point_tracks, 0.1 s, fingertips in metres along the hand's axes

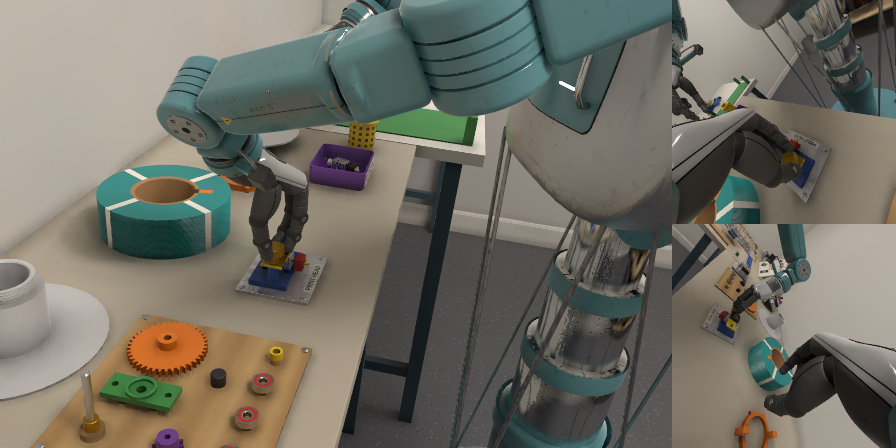R -44 -179 952, -41 82 40, -59 10 -80, 23, tips 15 20 125, 16 73 126, 6 44 74. L -74 25 764, -9 88 46, -60 32 -73, 18, tips 17 -30 125, 22 -63 126, 4 -63 126. Base. Camera 450, 9 -88 -46
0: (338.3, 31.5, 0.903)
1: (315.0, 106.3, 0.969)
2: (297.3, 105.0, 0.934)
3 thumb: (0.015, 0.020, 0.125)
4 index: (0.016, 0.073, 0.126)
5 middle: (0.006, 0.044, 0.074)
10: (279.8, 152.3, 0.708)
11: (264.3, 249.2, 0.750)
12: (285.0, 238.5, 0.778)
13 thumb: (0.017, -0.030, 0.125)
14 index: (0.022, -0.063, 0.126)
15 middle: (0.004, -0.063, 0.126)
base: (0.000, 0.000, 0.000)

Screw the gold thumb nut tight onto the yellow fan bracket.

0: (338.1, 31.6, 0.903)
1: (314.8, 106.4, 0.969)
2: (297.1, 105.1, 0.935)
3 thumb: (0.016, 0.020, 0.125)
4 index: (0.015, 0.073, 0.126)
10: (279.9, 152.0, 0.709)
11: (269.0, 250.7, 0.748)
12: (280.8, 236.3, 0.782)
13 thumb: (0.017, -0.030, 0.124)
15 middle: (0.004, -0.064, 0.125)
